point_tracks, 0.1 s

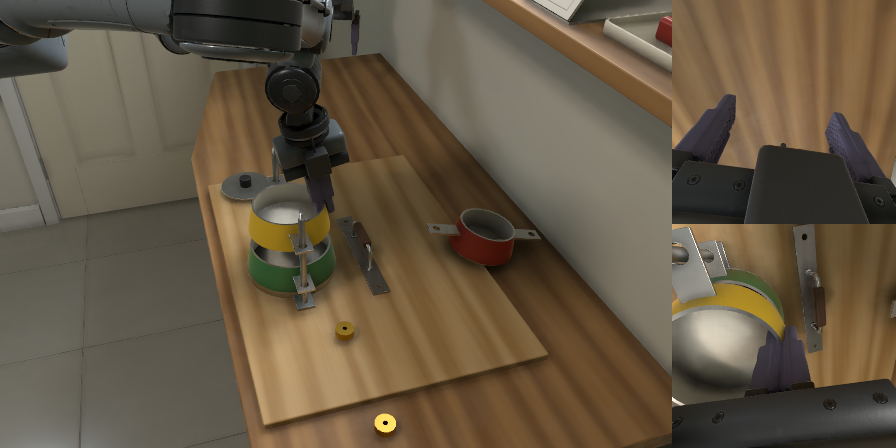R -19 -32 937, 17 75 64, 94 -32 12, 4. L -9 -411 1443, 0 79 61, 99 7 -8, 94. Base. Camera 673, 0 -79 -61
0: (306.4, 135.3, 0.860)
1: (314.7, 204.5, 0.935)
2: (329.9, 199.5, 0.938)
10: (331.0, -6.1, 1.370)
11: (355.5, 47.5, 1.439)
12: (306.8, 45.3, 1.448)
base: (0.000, 0.000, 0.000)

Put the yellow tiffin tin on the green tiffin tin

0: (307.0, 149.1, 0.873)
1: (316.2, 215.8, 0.949)
2: (328.8, 211.6, 0.951)
10: (331.0, -6.1, 1.370)
11: (355.5, 47.4, 1.438)
12: (306.8, 45.3, 1.448)
